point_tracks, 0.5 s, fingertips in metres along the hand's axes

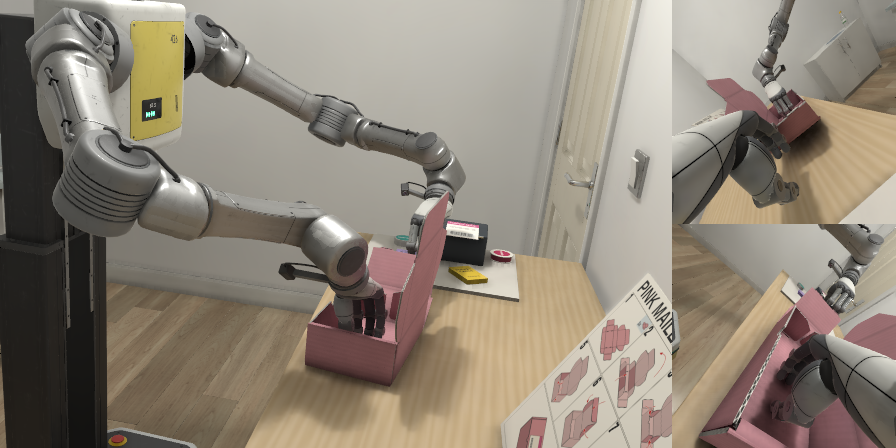R 36 203 1182, 6 96 27, 36 -27 89, 32, tips 15 27 134, 25 74 135, 7 76 135, -11 76 131. L 171 84 1433, -11 99 -2, 30 5 95, 45, tips 14 -20 134, 25 -81 135, 6 -81 136, -11 -82 132. Base. Camera 559, 9 -95 -30
0: (352.6, 276.1, 1.150)
1: (350.9, 349.2, 1.159)
2: (361.1, 336.4, 1.205)
3 thumb: (0.015, 0.027, 0.134)
4 index: (0.025, 0.074, 0.135)
5 middle: (0.007, 0.076, 0.135)
6 ring: (-0.011, 0.076, 0.131)
10: (424.2, 205.7, 1.435)
11: (420.9, 263.5, 1.464)
12: (415.1, 263.6, 1.402)
13 thumb: (0.014, -0.020, 0.134)
14 index: (0.025, -0.081, 0.135)
15 middle: (0.006, -0.081, 0.136)
16 ring: (-0.011, -0.082, 0.132)
base: (0.000, 0.000, 0.000)

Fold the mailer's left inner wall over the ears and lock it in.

0: (351.1, 283.6, 1.151)
1: (346.7, 359.4, 1.151)
2: (361.3, 340.9, 1.216)
3 thumb: (0.012, 0.012, 0.135)
4 index: (0.026, 0.086, 0.137)
10: (419.6, 211.3, 1.385)
11: (412.4, 273.4, 1.380)
12: (407.2, 264.2, 1.320)
13 thumb: (0.013, -0.020, 0.134)
14 index: (0.025, -0.082, 0.135)
15 middle: (0.006, -0.082, 0.135)
16 ring: (-0.011, -0.082, 0.131)
